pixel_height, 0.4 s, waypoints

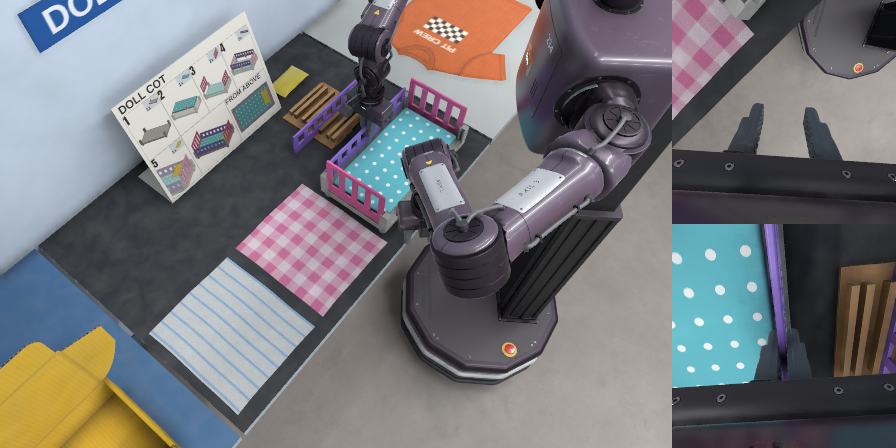R 85 1112 941, 0 100 0, -78 0 63, 6. L 187 1065 598, 0 100 0, 100 0 7, 40. Base. Camera 1203, 0 86 51, 100 0 0

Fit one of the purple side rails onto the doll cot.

R366133078500500500494 L418236138
